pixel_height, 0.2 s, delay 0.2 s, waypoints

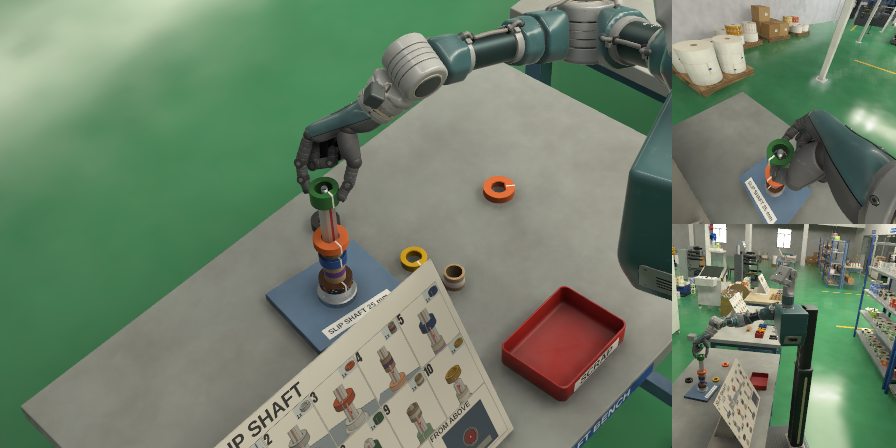R -111 1144 1138, -19 87 -46, -93 0 38, 24, tips 14 20 124, 15 73 125, 6 45 63, -10 42 56, -22 41 51. Base. Camera 1396, -6 73 68, 100 8 0

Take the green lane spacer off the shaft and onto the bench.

R321167292499500500486t501518496i502484497m500500500r500500500l501499501 B500500500
